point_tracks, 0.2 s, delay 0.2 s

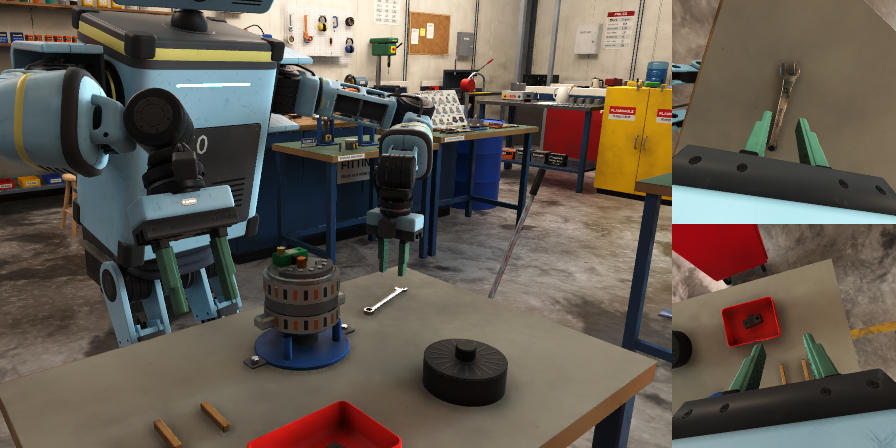R -149 82 646, 28 96 -10, -78 16 -60, 51. L 120 93 1208, -2 96 27, 85 15 -51, 33. Base. Camera 485, 1 -96 -27
0: (178.0, 195.2, 0.658)
1: (231.9, 288.2, 0.667)
2: (174.5, 303.1, 0.625)
10: (394.0, 212.3, 1.176)
11: (402.9, 269.3, 1.195)
12: (380.5, 264.5, 1.222)
base: (0.000, 0.000, 0.000)

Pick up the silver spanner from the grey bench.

0: (178.0, 195.5, 0.658)
1: (231.9, 288.5, 0.667)
2: (174.5, 303.4, 0.625)
10: (393.9, 214.6, 1.178)
11: (402.8, 271.5, 1.196)
12: (380.4, 266.7, 1.223)
